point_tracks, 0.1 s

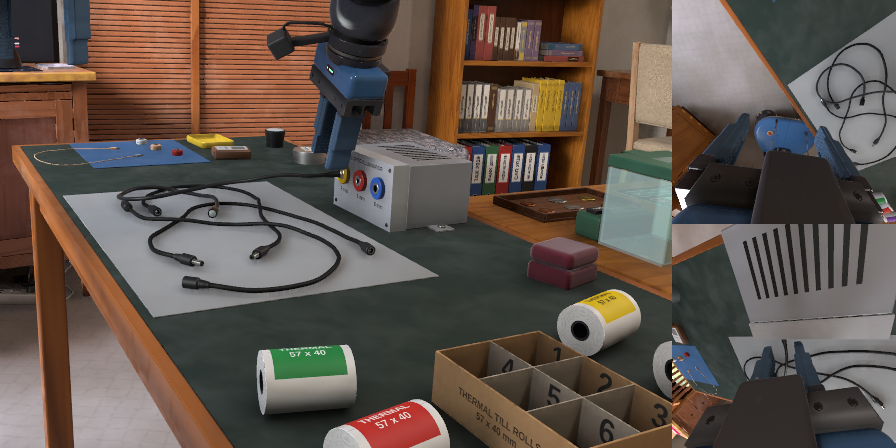R -6 -89 962, -21 82 54, 43 57 -70, 30. L -350 -203 929, -4 96 27, 95 12 -28, 94. Camera 251, 4 -96 -27
0: (351.2, 58.9, 0.898)
1: (321.5, 140.1, 0.980)
2: (338.6, 160.7, 0.945)
10: (32.1, -57.3, 0.897)
11: (80.1, 53.4, 0.914)
12: (-2.2, 47.6, 0.945)

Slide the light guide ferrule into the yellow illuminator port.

0: (343.0, 30.2, 0.881)
1: (313.5, 115.4, 0.963)
2: (330.7, 135.4, 0.928)
10: (31.9, -57.6, 0.897)
11: (80.0, 53.1, 0.913)
12: (-2.3, 47.4, 0.945)
